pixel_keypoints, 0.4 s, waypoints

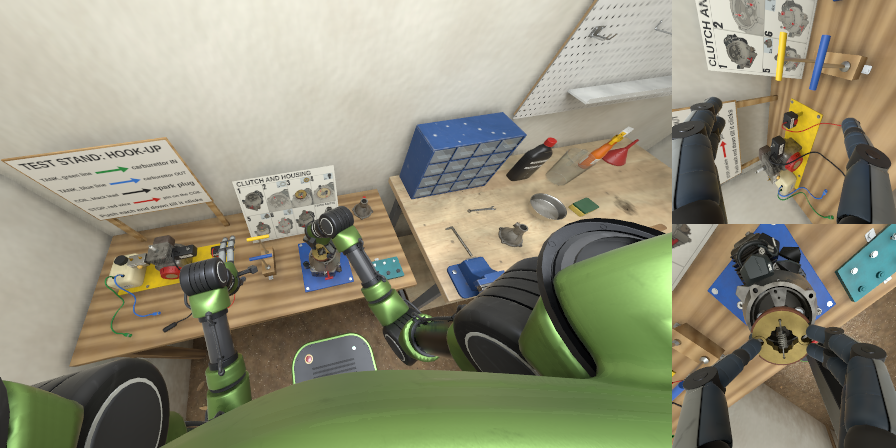R -53 94 827, 5 55 83, 92 31 -26, 50, tips 0 -34 145, 12 32 146, -12 33 147. L -328 120 734, -21 -28 94, 18 93 32, 126, tips 0 75 145, 12 -74 147, -12 -74 147. Base. Head -12 58. Camera 1763, 0 -53 -85

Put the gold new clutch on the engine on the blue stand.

R482512508478533505492539510t500517495i500488497m500487497 L391581500407581500392523500
